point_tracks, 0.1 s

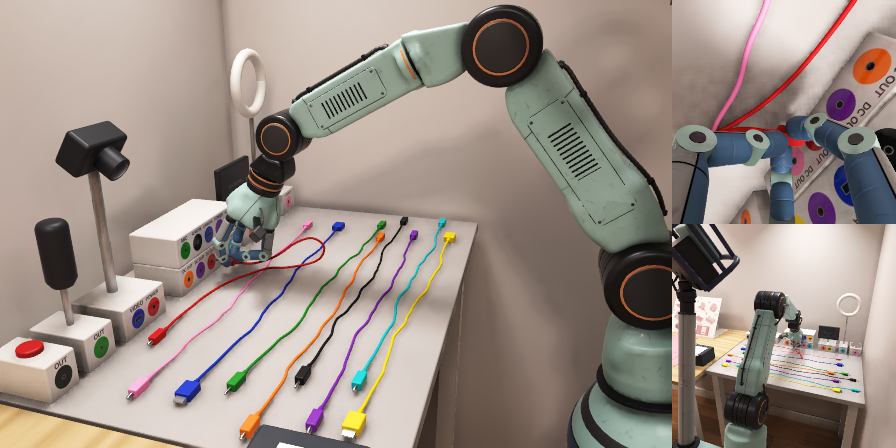R -181 60 1035, -40 80 44, -86 -50 12, 4, tips 0 -6 133, 12 4 145, -12 4 145. Base. Camera 446, -2 -94 -35
0: (255.5, 201.5, 0.982)
1: (237.9, 260.7, 1.034)
2: (226.4, 253.7, 1.037)
3: (0.000, -0.006, 0.133)
4: (0.012, 0.004, 0.145)
5: (-0.012, 0.004, 0.145)
base: (0.000, 0.000, 0.000)

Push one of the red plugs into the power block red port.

0: (252.7, 202.8, 0.984)
1: (234.8, 261.7, 1.035)
2: (225.3, 256.0, 1.038)
3: (0.000, -0.003, 0.132)
4: (-0.007, -0.003, 0.134)
5: (0.005, -0.003, 0.136)
